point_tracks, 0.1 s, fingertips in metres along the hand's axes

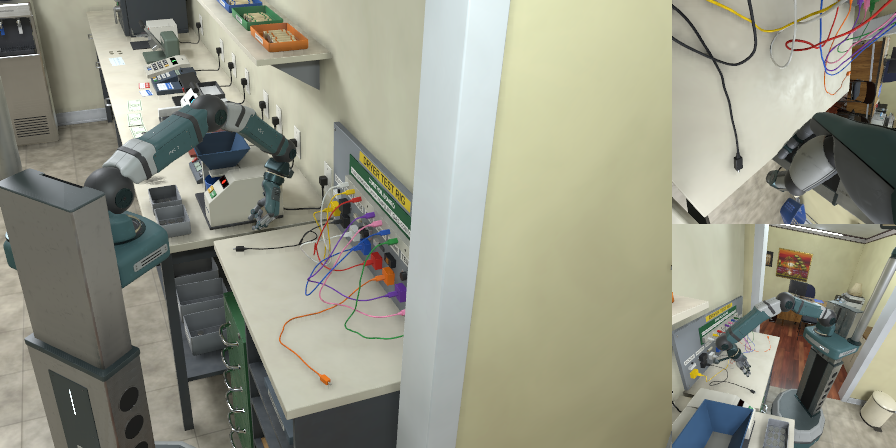R -252 -6 2174, -69 59 41, 35 78 -53, 12, tips 15 27 124, 15 65 126, 6 44 74. Base. Camera 2007, 0 -87 -50
0: (278.8, 197.3, 2.125)
1: (251.4, 217.0, 2.183)
2: (254.4, 225.1, 2.166)
3 thumb: (0.015, 0.027, 0.124)
4 index: (0.015, 0.065, 0.126)
5 middle: (0.006, 0.044, 0.074)
base: (0.000, 0.000, 0.000)

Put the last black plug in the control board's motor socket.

0: (270.9, 197.5, 2.133)
1: (246.8, 219.6, 2.195)
2: (248.5, 226.8, 2.173)
4 index: (0.015, 0.066, 0.126)
5 middle: (0.006, 0.043, 0.074)
